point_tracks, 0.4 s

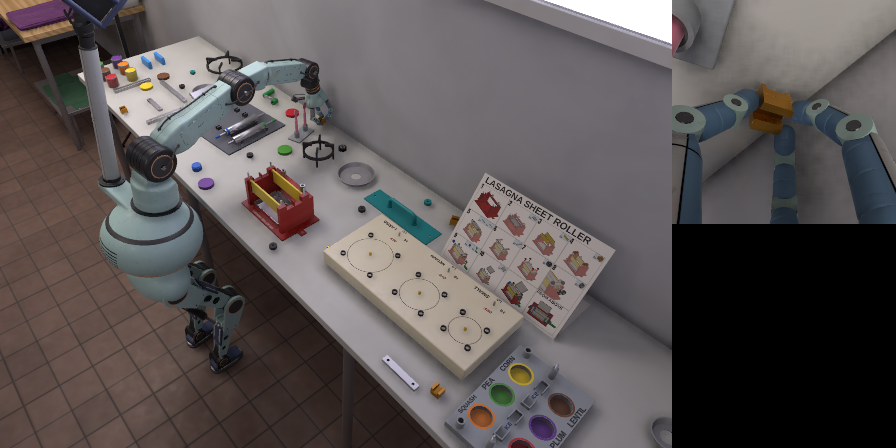R -57 -452 2224, 23 56 79, 53 -76 39, 24, tips 0 -31 149, 11 7 148, -14 9 148. Base. Camera 1250, 0 -72 -69
0: (314.3, 94.4, 2.128)
1: (318.8, 119.5, 2.215)
2: (324.4, 112.5, 2.232)
3: (0.000, -0.031, 0.149)
4: (0.011, 0.007, 0.148)
5: (-0.014, 0.009, 0.148)
base: (0.000, 0.000, 0.000)

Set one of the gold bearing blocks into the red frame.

0: (313.2, 84.8, 2.094)
1: (318.7, 109.5, 2.184)
2: (322.3, 104.7, 2.196)
3: (0.000, -0.023, 0.147)
4: (0.008, 0.001, 0.146)
5: (-0.012, 0.005, 0.147)
